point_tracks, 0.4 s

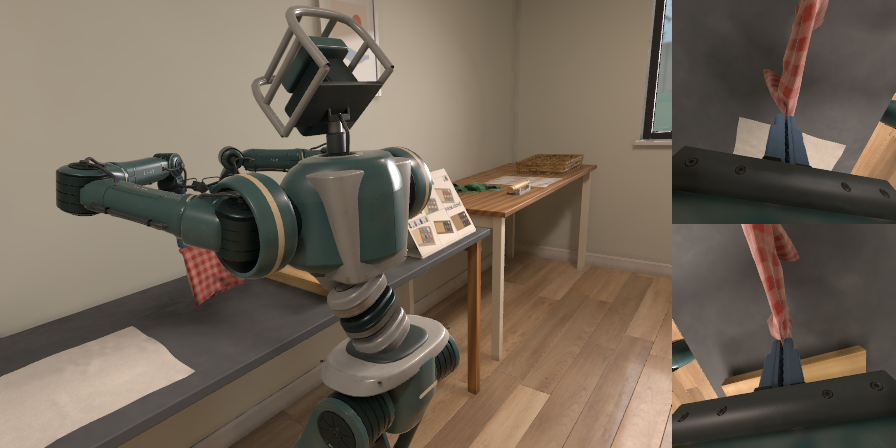R -297 18 1267, -3 96 27, -73 -20 66, 3. L -406 50 1156, 6 93 35, 73 20 -65, 2. Base. Camera 1336, -8 -97 -25
0: (231.0, 188.4, 1.235)
1: (234.8, 229.9, 1.259)
2: (230.4, 228.3, 1.274)
10: (173.1, 198.6, 1.113)
11: (183.7, 242.7, 1.149)
12: (179.6, 240.9, 1.163)
base: (0.000, 0.000, 0.000)

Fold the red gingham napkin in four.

0: (223.2, 188.3, 1.263)
1: (225.0, 228.3, 1.295)
2: (220.9, 226.2, 1.309)
10: (165.4, 197.1, 1.142)
11: (174.2, 239.6, 1.183)
12: (170.1, 237.1, 1.197)
